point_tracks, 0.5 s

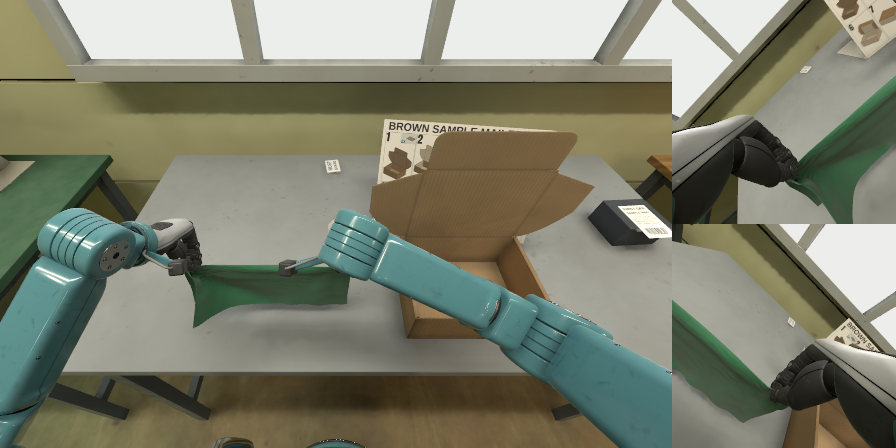R 6 76 560, 0 66 75, 1 -75 66, 0, tips 15 40 125, 22 50 126, 8 50 125. L -276 74 561, 0 67 75, 0 75 -67, 0, tips 16 -39 125, 22 -51 126, 6 -51 125. Base. Head 0 48. Camera 1466, 0 -67 -74
0: (339.0, 220.5, 0.470)
1: (338.3, 266.7, 0.553)
2: (338.3, 258.0, 0.567)
3: (0.015, 0.040, 0.125)
4: (0.022, 0.050, 0.126)
5: (0.008, 0.050, 0.125)
10: (164.2, 219.7, 0.471)
11: (189.9, 266.0, 0.554)
12: (193.2, 257.4, 0.567)
13: (0.016, -0.039, 0.125)
14: (0.022, -0.051, 0.126)
15: (0.006, -0.051, 0.125)
base: (0.000, 0.000, 0.000)
head: (0.001, 0.840)

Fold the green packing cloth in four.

0: (338.4, 254.3, 0.457)
1: (337.9, 296.9, 0.539)
2: (337.9, 287.3, 0.553)
3: (0.020, 0.075, 0.107)
4: (0.018, 0.027, 0.113)
5: (0.005, 0.039, 0.119)
10: (158.8, 254.0, 0.457)
11: (185.8, 296.6, 0.540)
12: (189.4, 287.0, 0.553)
13: (0.019, -0.075, 0.106)
14: (0.019, -0.026, 0.113)
15: (0.005, -0.041, 0.119)
